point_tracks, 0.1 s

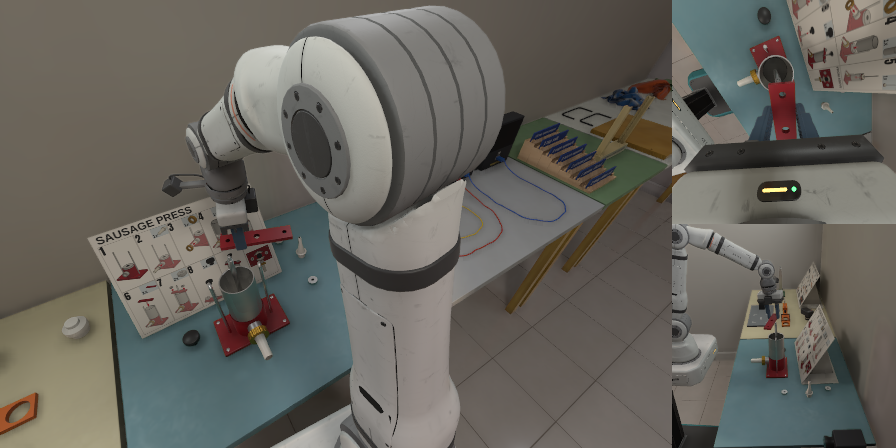R -197 26 639, -7 67 74, -27 -72 63, 33. Base. Camera 775, 0 -74 -67
0: (228.1, 191.9, 0.551)
1: (240.1, 245.4, 0.623)
2: (238.1, 226.1, 0.656)
base: (0.000, 0.000, 0.000)

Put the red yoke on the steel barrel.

0: (208.6, 204.2, 0.539)
1: (224.6, 253.3, 0.616)
2: (222.7, 246.3, 0.629)
